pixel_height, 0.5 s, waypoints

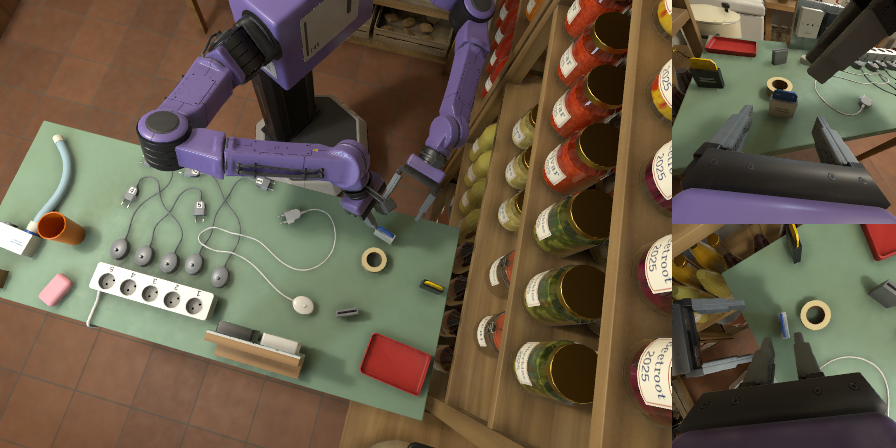R 98 936 281, 36 90 -24, -55 0 -83, 30. L 168 987 324, -51 40 -76, -83 0 55, 84. Base. Camera 1057, 0 96 27, 100 0 0

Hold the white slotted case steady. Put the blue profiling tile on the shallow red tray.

R378220103499498498500 L396214053 B500500500
